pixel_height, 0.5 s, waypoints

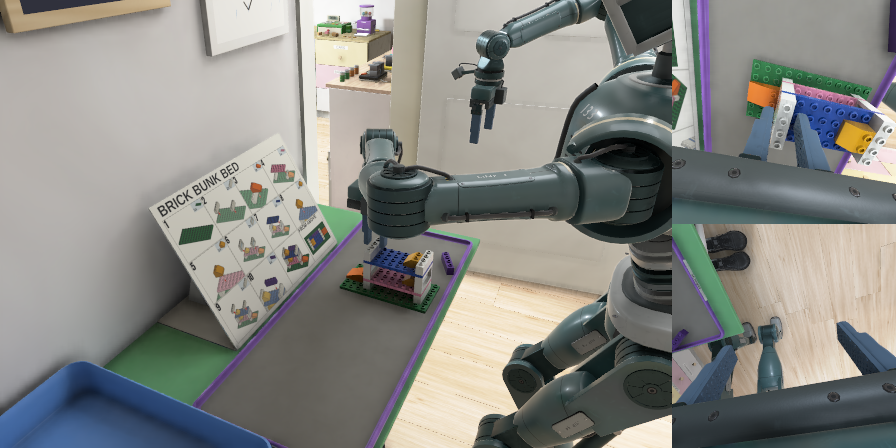R 362 445 1265, 0 100 0, 50 0 86, 110. L 77 563 936, 0 100 0, 89 1 -46, 24. Base. Camera 675, 0 49 87, 100 1 0

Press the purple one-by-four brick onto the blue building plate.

R481130229 L409225127500477499500 B500500500
